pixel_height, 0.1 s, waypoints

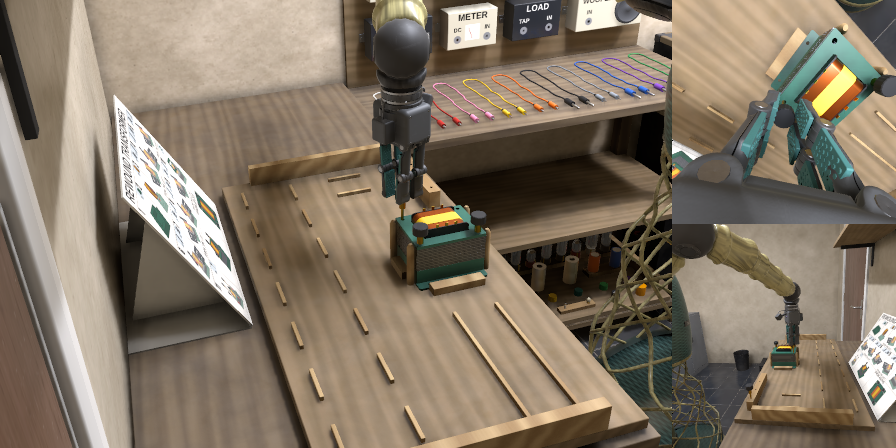R 79 570 1084, 0 100 0, 61 0 -79, 21. Camera 728, -3 51 86, 100 5 0

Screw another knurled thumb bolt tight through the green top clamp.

R401193144500500500491
